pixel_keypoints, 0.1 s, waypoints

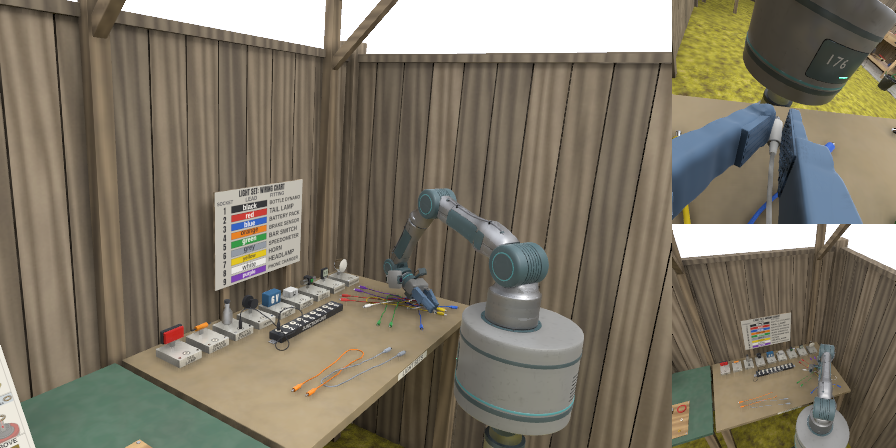R 354 310 1894, 46 55 -70, -82 -4 -57, 10. Base. Camera 1619, 5 -97 -23

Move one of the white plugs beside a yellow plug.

R575599497597629501594630503 B500499500
